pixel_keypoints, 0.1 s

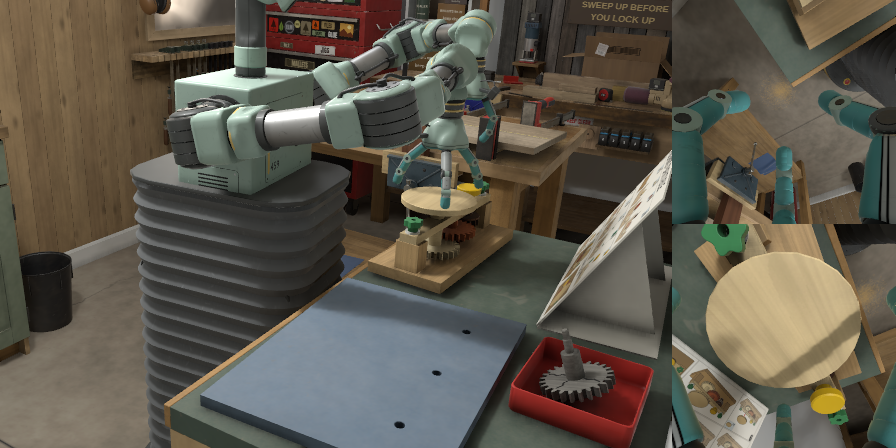R 207 -66 1337, -4 94 35, 5 -35 94, 142, tips 0 -96 138, 83 47 138, -82 47 140. L 304 -210 1595, -4 94 35, -57 27 -78, 70, tips 0 43 147, 37 -22 146, -37 -22 147. Base. Camera 565, 4 -93 -35

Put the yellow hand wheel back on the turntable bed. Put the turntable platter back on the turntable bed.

R601330479599440479592405481t500500500i501500500m499501499 L632290500617371498634362502i500500500m500500500 B500500500
